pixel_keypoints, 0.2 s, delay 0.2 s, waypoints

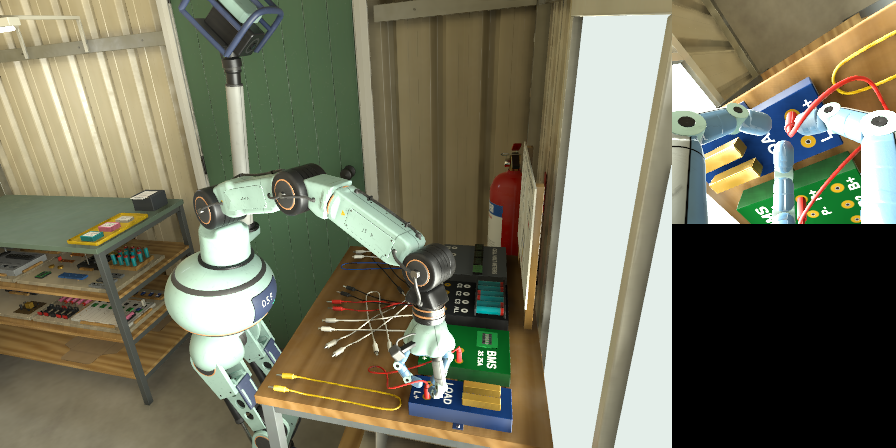R 181 319 872, 6 96 26, -17 -25 95, 22, tips 0 -20 132, 17 9 132, -15 9 132. Base. Camera 711, -9 -92 -39

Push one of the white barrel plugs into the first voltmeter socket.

R581592565583678570573660571t500500501i501502501m499501500 B500501500
